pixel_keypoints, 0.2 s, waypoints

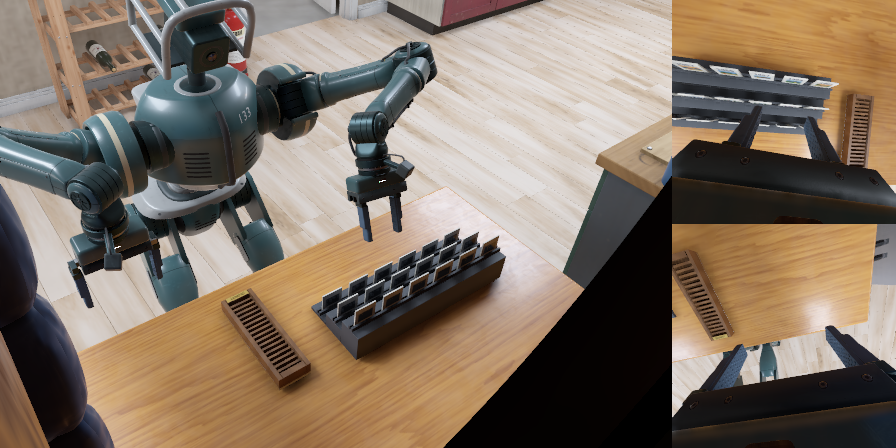R -362 104 1026, -4 75 66, -82 36 -45, 110. L 94 13 1211, 15 94 29, -87 26 -41, 59. Base. Camera 1772, 3 -75 -66

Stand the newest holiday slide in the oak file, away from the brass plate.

R273511500324567500250613500 L542470483536563490567543492 B500500500
